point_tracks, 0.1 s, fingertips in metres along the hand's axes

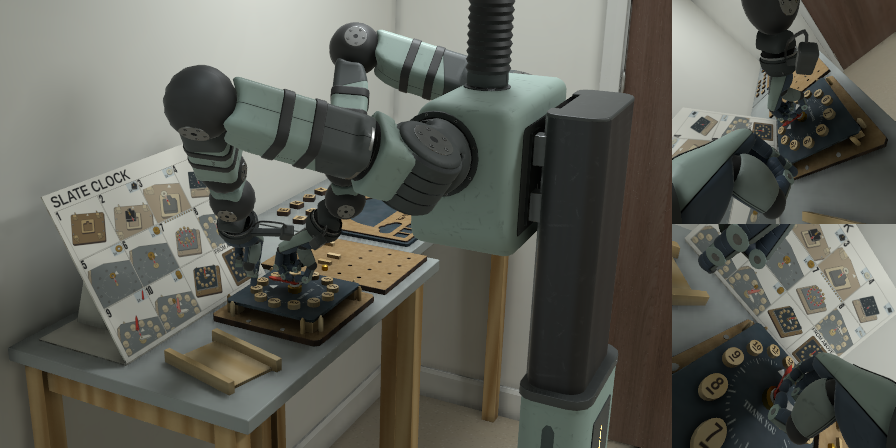R -75 108 1733, -1 94 34, -85 -18 49, 0, tips 14 33 87, 16 46 89, 6 36 60, -8 34 53. L -140 95 1598, -1 94 34, -6 34 -94, 0, tips 18 -37 67, 14 -40 105, 5 -36 62, -8 -34 55. Base. Camera 741, 0 -94 -34
0: (293.4, 220.3, 1.693)
1: (298.5, 283.8, 1.728)
2: (289.3, 281.5, 1.738)
3 thumb: (0.014, 0.033, 0.087)
4 index: (0.016, 0.046, 0.089)
5 middle: (0.006, 0.036, 0.060)
6 ring: (-0.008, 0.034, 0.053)
10: (249.8, 211.9, 1.558)
11: (250.5, 282.1, 1.589)
12: (252.3, 277.4, 1.608)
13 thumb: (0.018, -0.037, 0.067)
14 index: (0.014, -0.040, 0.105)
15 middle: (0.005, -0.036, 0.062)
16 ring: (-0.008, -0.034, 0.055)
base: (0.000, 0.000, 0.000)

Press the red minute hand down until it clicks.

0: (293.4, 219.6, 1.692)
1: (299.4, 283.1, 1.728)
2: (290.1, 280.9, 1.738)
3 thumb: (0.015, 0.032, 0.089)
4 index: (0.016, 0.047, 0.090)
5 middle: (0.006, 0.036, 0.061)
10: (249.3, 211.7, 1.559)
11: (250.0, 281.9, 1.590)
12: (251.8, 277.2, 1.608)
16 ring: (-0.008, -0.034, 0.056)
